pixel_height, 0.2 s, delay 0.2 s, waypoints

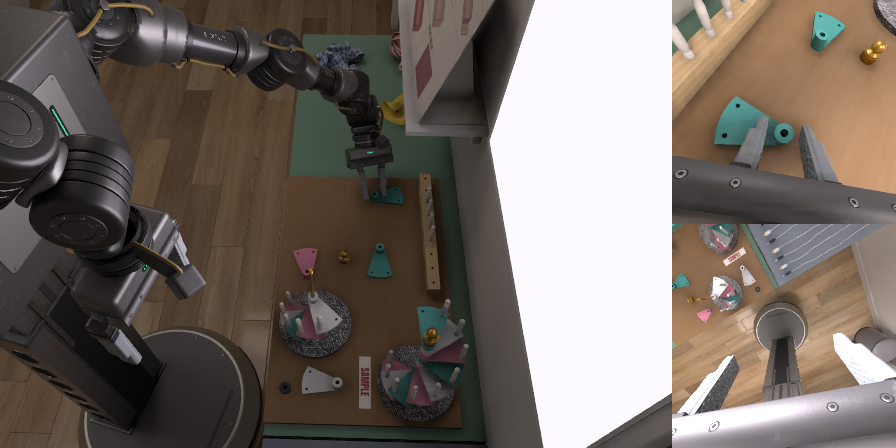R -209 565 278, 0 100 0, -29 0 -96, 110. L 91 1107 861, 16 74 -65, -97 0 -24, 36. Base. Camera 1140, -1 82 57, 100 1 0

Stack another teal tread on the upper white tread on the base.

R154305575 L374192032500501501464 B499500500
